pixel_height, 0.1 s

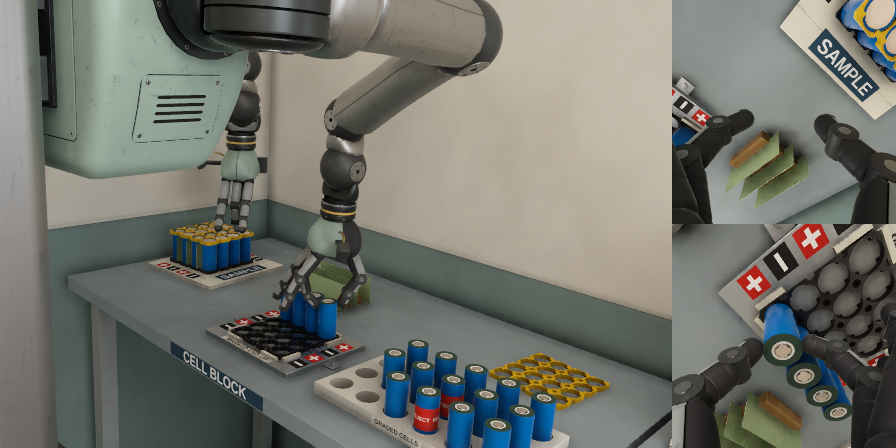R 9 424 1139, -6 100 3, -97 -5 -22, 29, tips 0 -25 144, 23 79 145, 0 22 146, -23 84 143. L -179 355 1393, 0 100 0, 6 0 100, 47, tips 0 34 145, 23 -100 132, 0 -32 147, -23 -100 132. Base. Camera 511, 1 25 97, 100 -5 0

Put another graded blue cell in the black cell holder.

R328294094t500499500i500502499m500500499r500501500 L239218156500500500499t500500500i500497497m500501500r500497497 B500500500
